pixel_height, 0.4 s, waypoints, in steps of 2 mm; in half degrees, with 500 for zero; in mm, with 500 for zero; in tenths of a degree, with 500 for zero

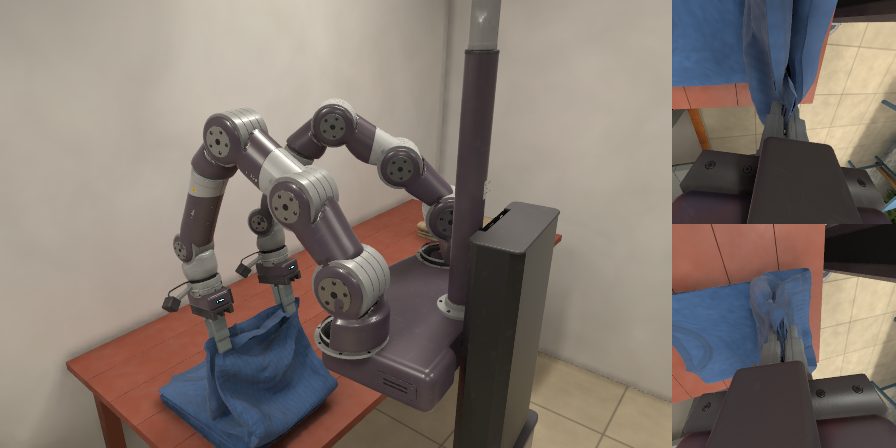R -127 646 1061, 19 97 -15, 78 -24 -58, 9. L -252 642 915, 19 97 -16, 67 -25 -70, 8. Base. Camera 1690, -1 38 93, 100 2 0

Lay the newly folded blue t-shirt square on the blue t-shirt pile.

R279312511505499506496 L214348513505499505496 B500500500
